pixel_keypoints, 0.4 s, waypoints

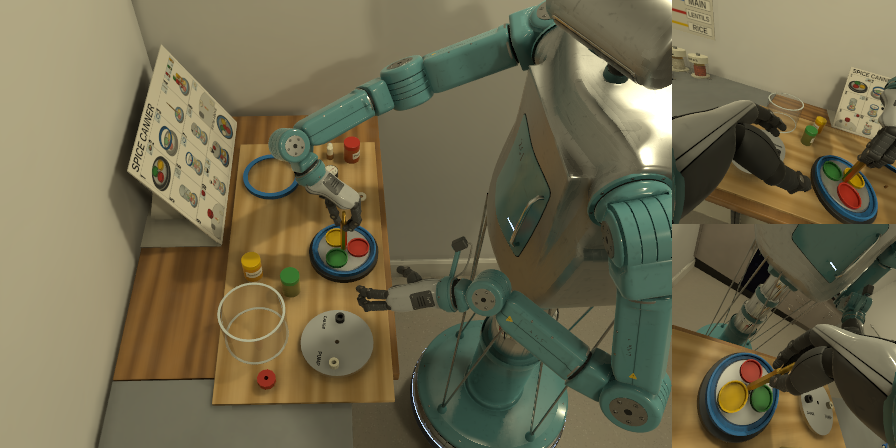R 16 -4 1337, 4 66 75, 89 32 -33, 8, tips 15 35 125, 24 59 125, 7 57 126. L 91 113 1215, -43 -19 88, 85 -42 32, 80, tips 15 0 125, 21 -94 126, 4 -94 125. Base. Camera 1180, -1 -62 -79

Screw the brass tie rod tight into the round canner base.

R504437501501492501510499502t501512496i499497499m499494498 L578611500t500500500i500500500m500501500 B500500500
